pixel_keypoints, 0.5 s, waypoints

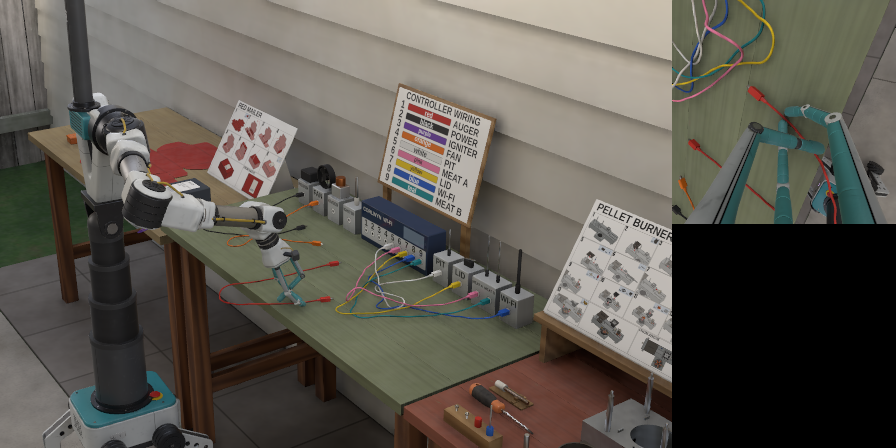R -92 208 2835, 41 78 47, -86 51 -9, 38, tips 0 53 154, 8 3 201, -13 5 199. Base. Camera 1330, 0 -92 -40

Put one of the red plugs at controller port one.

R445542496475583497453602496i505515502m498503501 B500500500
